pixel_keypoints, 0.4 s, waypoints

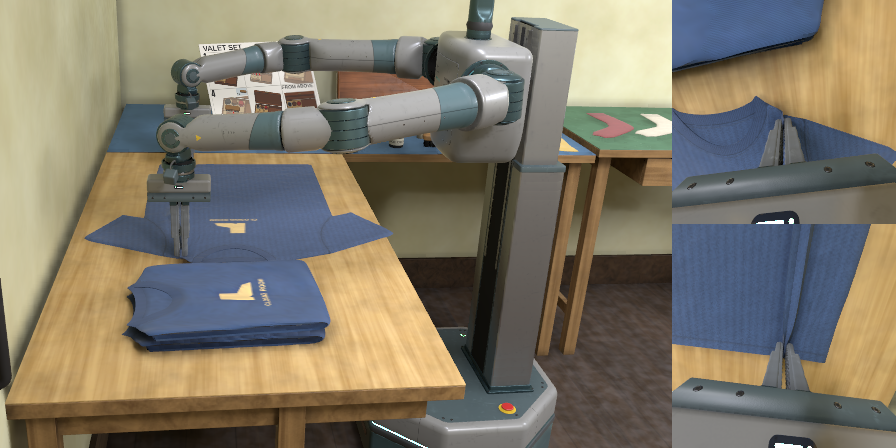R -426 -177 2266, -6 93 37, -99 0 -15, 6. L -335 55 1696, -5 93 37, -99 1 -15, 4. Base. Camera 710, 5 -93 -37

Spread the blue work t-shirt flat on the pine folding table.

R352347500356407500350407500 L344458499337536499352535500 B500500500
